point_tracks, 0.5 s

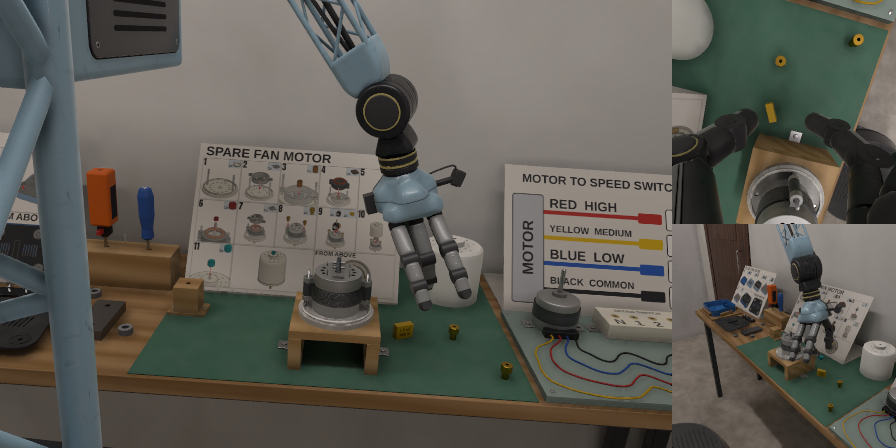R 138 76 958, 22 91 36, 17 33 -93, 48, tips 0 -39 176, 30 124 157, 0 32 178, -30 124 157. Base. Camera 1285, 6 -95 -32
0: (405.5, 202.0, 0.915)
1: (412.4, 260.9, 0.990)
2: (425.1, 277.3, 0.927)
3: (0.000, -0.039, 0.176)
4: (0.030, 0.124, 0.157)
5: (0.000, 0.032, 0.178)
6: (-0.030, 0.124, 0.157)
base: (0.000, 0.000, 0.000)

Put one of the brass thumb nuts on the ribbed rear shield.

0: (433.2, 208.9, 0.934)
1: (431.0, 268.5, 1.006)
2: (441.5, 285.8, 0.939)
4: (0.030, 0.125, 0.156)
5: (0.000, 0.036, 0.179)
